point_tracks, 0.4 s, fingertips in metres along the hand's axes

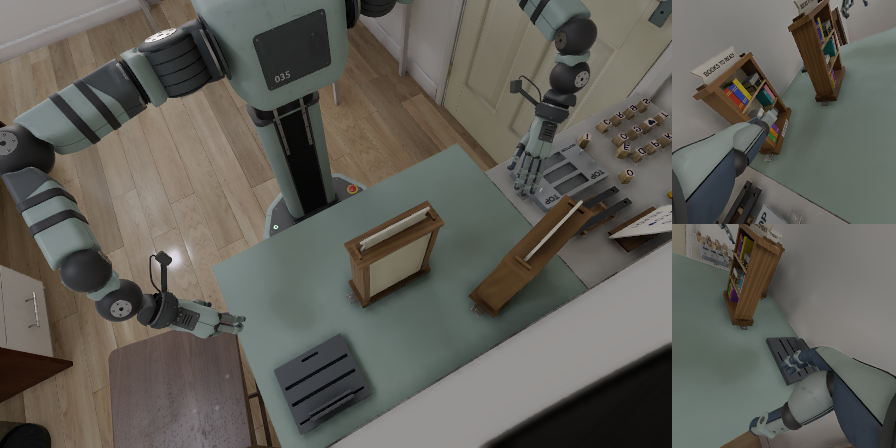R -230 183 776, 23 18 96, 89 37 -28, 70, tips 13 -2 105, 20 80 106, 5 81 106, -8 34 55. L 407 -141 876, -21 41 88, 13 -89 45, 25, tips 46 -87 63, 23 -121 81, 4 -129 86, -15 -122 82. Base. Camera 891, -9 -45 -89
0: (187.2, 315.8, 0.661)
1: (204.9, 303.3, 0.789)
2: (240.5, 322.5, 0.764)
3 thumb: (0.013, -0.002, 0.105)
4 index: (0.020, 0.080, 0.106)
5 middle: (0.005, 0.081, 0.106)
6 ring: (-0.008, 0.034, 0.055)
10: (548.8, 128.7, 0.770)
11: (511.1, 153.9, 0.886)
12: (512.6, 169.8, 0.866)
13 thumb: (0.046, -0.087, 0.063)
14 index: (0.023, -0.121, 0.081)
15 middle: (0.004, -0.129, 0.086)
16 ring: (-0.015, -0.122, 0.082)
base: (0.000, 0.000, 0.000)

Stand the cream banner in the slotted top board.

0: (188.0, 315.3, 0.661)
1: (205.6, 302.9, 0.789)
2: (241.3, 322.1, 0.763)
3 thumb: (0.013, -0.003, 0.105)
10: (548.8, 128.8, 0.770)
11: (511.1, 154.0, 0.886)
12: (512.5, 169.9, 0.866)
13 thumb: (0.047, -0.087, 0.063)
14 index: (0.023, -0.120, 0.081)
